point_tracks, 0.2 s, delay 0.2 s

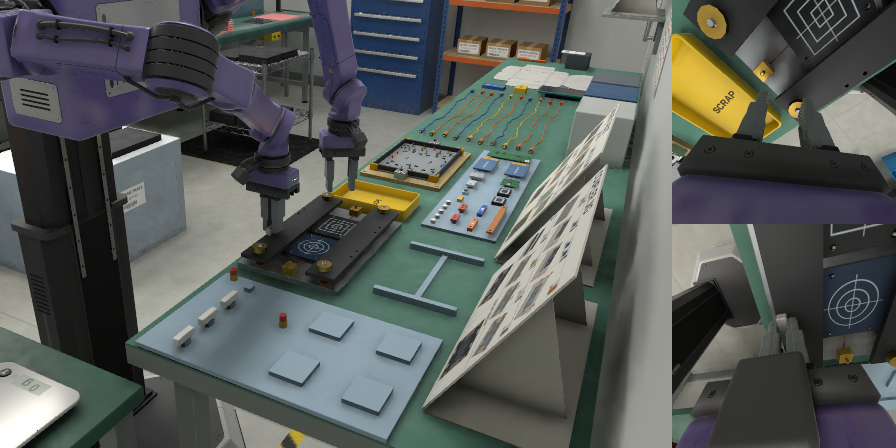R -127 1 1232, -4 90 43, 90 22 -38, 11. L 10 -89 1369, -4 90 43, -98 5 -20, 40. Base. Camera 597, 4 -90 -44
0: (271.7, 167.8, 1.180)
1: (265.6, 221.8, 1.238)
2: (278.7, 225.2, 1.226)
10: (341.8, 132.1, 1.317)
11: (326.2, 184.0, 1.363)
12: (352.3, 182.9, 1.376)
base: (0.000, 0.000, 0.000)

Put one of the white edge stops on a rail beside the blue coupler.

0: (271.8, 169.8, 1.182)
1: (267.9, 224.2, 1.238)
2: (276.5, 226.4, 1.230)
10: (341.8, 132.1, 1.318)
11: (326.1, 184.0, 1.364)
12: (352.3, 183.0, 1.376)
